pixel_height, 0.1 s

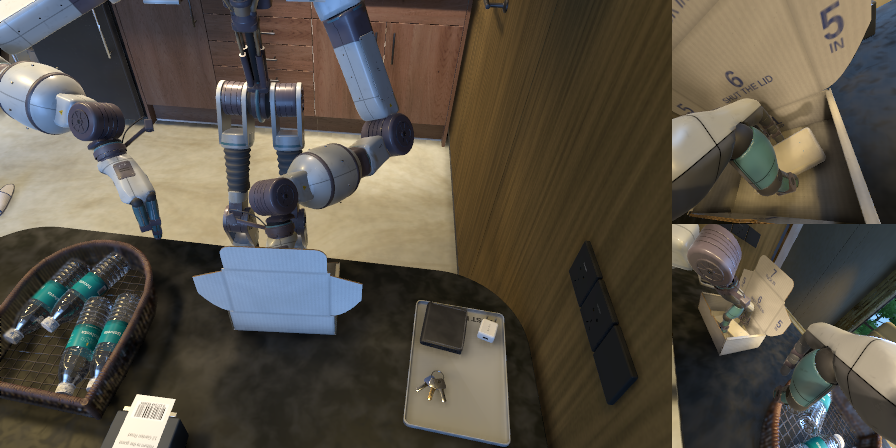R -410 732 743, 9 99 -15, 52 -17 -83, 11, tips 21 36 153, 23 80 155, 8 54 93. L -122 885 650, 0 100 1, -29 -1 96, 39, tips 21 -17 153, 22 -98 155, 8 -56 79. Base. Camera 910, 0 70 72, 100 0 0

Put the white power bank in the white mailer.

R152226177500500500501t500500500i500501500m500500500 L284301022500500500485t503475496i503524496m500501501
